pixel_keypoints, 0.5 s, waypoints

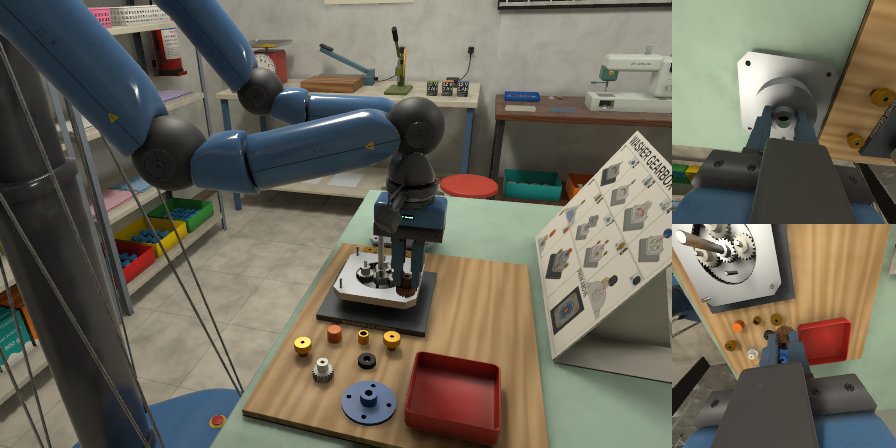R 106 76 695, 2 90 44, 96 11 -27, 16. L 163 -29 1089, 3 90 44, -34 43 -84, 34. Base. Camera 1367, -3 -90 -44

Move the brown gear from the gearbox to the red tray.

R609566389594677395610681400 L570406500566485503571475496 B500500500
